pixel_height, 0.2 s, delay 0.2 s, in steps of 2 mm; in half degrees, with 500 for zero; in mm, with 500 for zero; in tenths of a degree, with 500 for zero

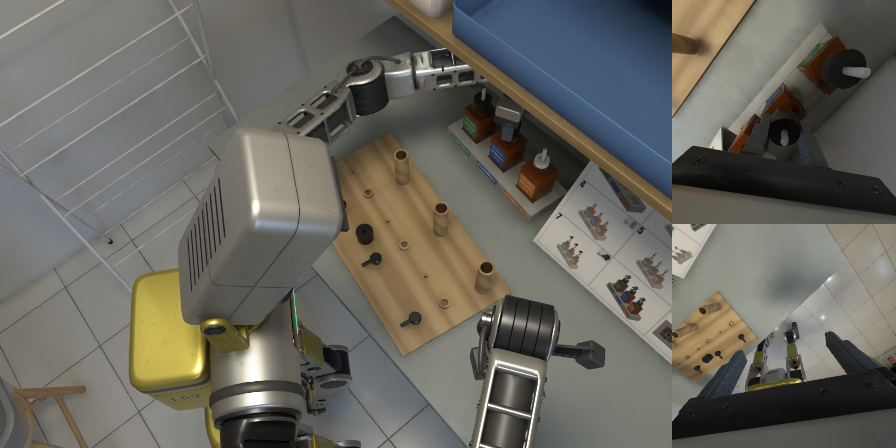R 113 840 202, 0 100 0, 12 0 -99, 110. L 226 1056 767, 0 100 0, 48 0 88, 36. Base. Camera 2049, -11 88 47, 99 13 0

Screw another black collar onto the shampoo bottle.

R501377605 L510129491500559501487
